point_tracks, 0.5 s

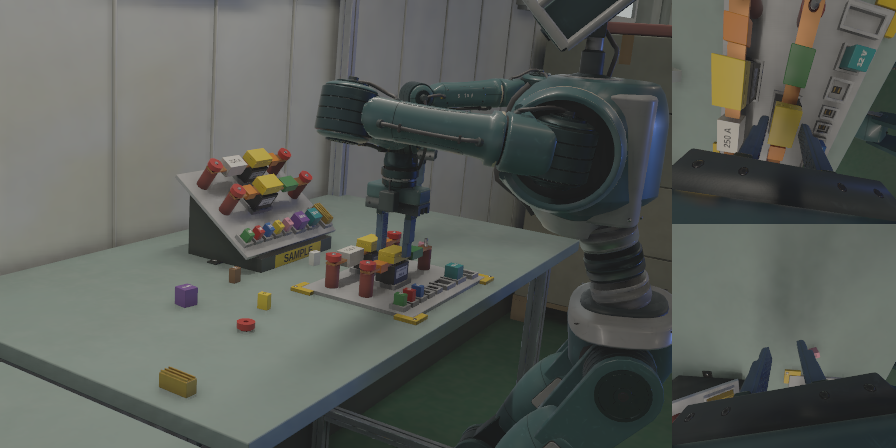R 163 -79 1850, -6 97 24, 96 12 -24, 36. L 108 45 1532, -6 97 24, 84 18 -52, 42. Base. Camera 480, 7 -97 -24
0: (411.8, 135.2, 1.821)
1: (395.0, 186.6, 1.856)
2: (419.3, 189.4, 1.843)
10: (397.9, 184.0, 1.504)
11: (407.6, 250.1, 1.516)
12: (378.5, 243.7, 1.549)
base: (0.000, 0.000, 0.000)

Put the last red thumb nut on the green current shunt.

0: (411.8, 135.2, 1.821)
1: (395.1, 186.6, 1.856)
2: (419.4, 189.4, 1.843)
10: (377.7, 169.7, 1.453)
11: (390.4, 237.5, 1.471)
12: (355.7, 232.6, 1.491)
